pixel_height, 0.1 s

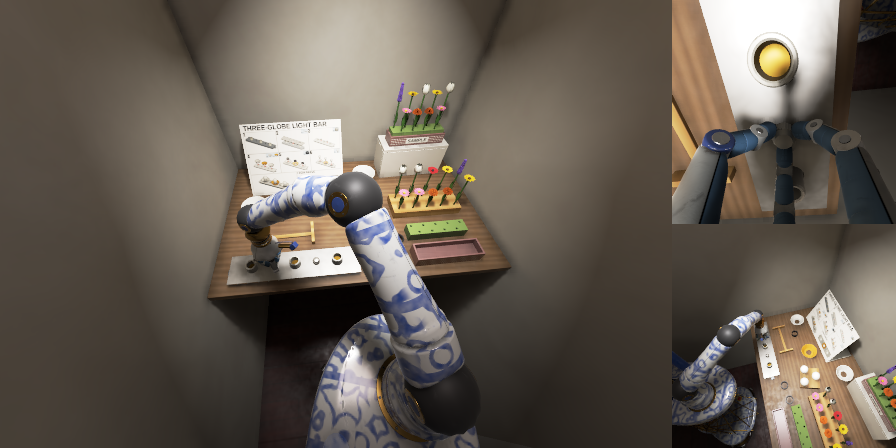R -219 712 381, 0 100 1, -50 1 -87, 18, tips 0 -17 146, 15 9 146, -14 9 147. Base. Camera 754, 0 79 61, 100 0 0

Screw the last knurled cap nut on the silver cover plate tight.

R272262041500560500485t500512494i485491492m516490490 B500500500
